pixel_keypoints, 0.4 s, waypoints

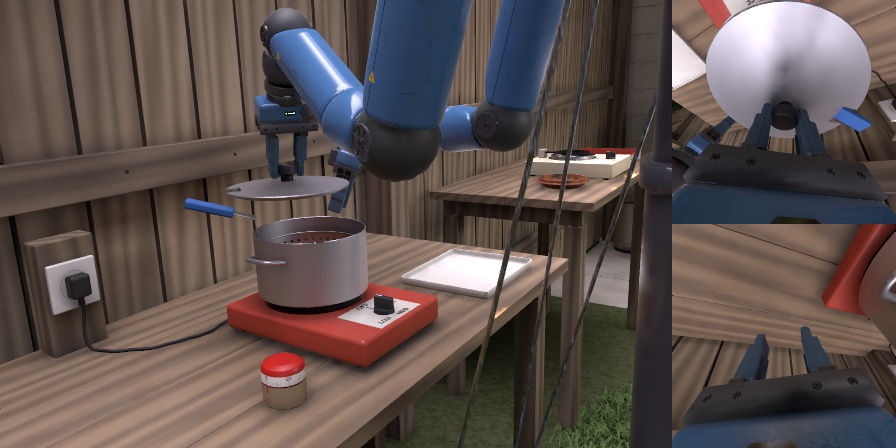R 5 -44 1277, -28 91 30, -23 24 -94, 47. L -85 -96 998, -5 84 53, -95 12 -28, 35. Base. Camera 423, -6 -97 -23

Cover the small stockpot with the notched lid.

R517390500 L467335524456434528481430520 B500500500
